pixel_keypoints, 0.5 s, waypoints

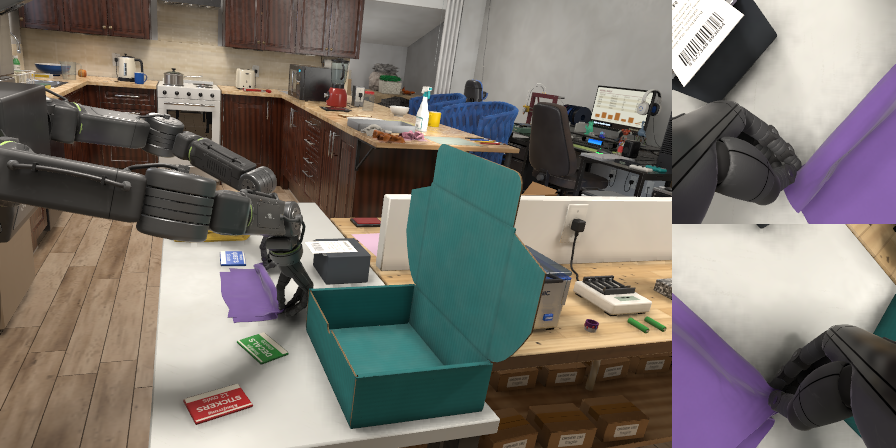R -110 171 1050, -44 88 18, 82 31 49, 0, tips 13 39 102, 17 49 105, 3 47 104, -11 44 102, -23 46 92. L -175 99 1250, -44 88 18, -88 -38 -29, 0, tips 13 -42 100, 19 -46 105, 3 -48 105, -11 -43 102, -24 -45 92. Base. Camera 1302, 9 -95 -31

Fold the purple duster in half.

R474547502445621503454624503t501510495i500490496m500498499r500501500l500501500 L451494501428556502435560502t501494498i498508497m500503499r500499500l500499500 B500501500
